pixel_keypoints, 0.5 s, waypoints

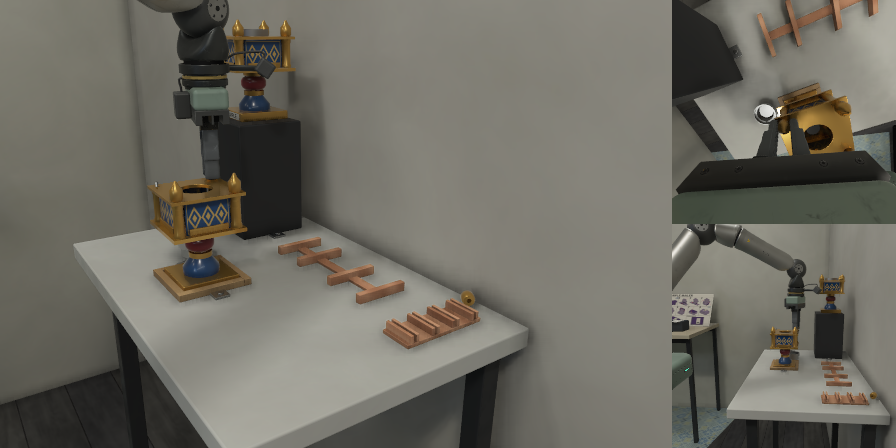R -186 -82 863, 0 95 32, 33 31 -89, 16. Base. Camera 357, 1 -95 -32

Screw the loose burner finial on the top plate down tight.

R370293501376414493374418508 B500500500
